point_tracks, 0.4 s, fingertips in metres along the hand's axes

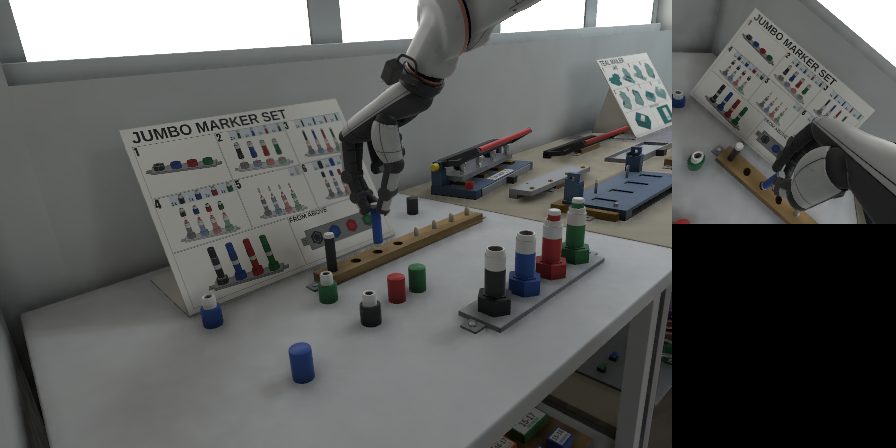R 66 -36 746, 9 94 32, -70 -17 69, 6, tips 22 53 176, 34 81 178, 9 80 178, -14 59 80, -31 59 73. Base. Camera 1167, -10 -94 -32
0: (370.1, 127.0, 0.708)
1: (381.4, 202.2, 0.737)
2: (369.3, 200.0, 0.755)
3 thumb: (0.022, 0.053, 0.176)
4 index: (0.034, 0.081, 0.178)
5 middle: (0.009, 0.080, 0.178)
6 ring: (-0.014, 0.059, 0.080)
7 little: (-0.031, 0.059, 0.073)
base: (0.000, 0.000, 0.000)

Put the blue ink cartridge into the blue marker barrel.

0: (399.3, 87.0, 0.655)
1: (408.6, 169.5, 0.687)
2: (398.0, 168.4, 0.701)
3 thumb: (0.023, 0.063, 0.173)
4 index: (0.033, 0.076, 0.176)
5 middle: (0.008, 0.075, 0.176)
6 ring: (-0.014, 0.060, 0.080)
7 little: (-0.031, 0.060, 0.072)
